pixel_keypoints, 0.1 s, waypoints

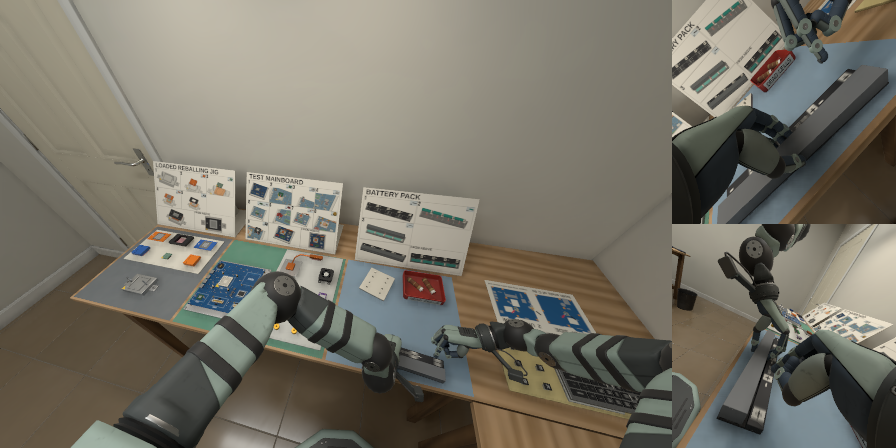R 275 354 609, -51 77 39, -82 -57 7, 0, tips 18 37 67, 15 40 104, 5 37 62, -8 34 56. L 168 384 648, 17 74 65, -37 66 -66, 24, tips 13 -17 104, 18 -54 106, 4 -54 105, -11 -53 103. Base. Camera 745, 0 -74 -67

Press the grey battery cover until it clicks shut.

R624662486594699502588692502t500501500i500501500m500500500r500500501 L556671501555704509557689494t502466486i499517494m500509496r501505498 B500500500
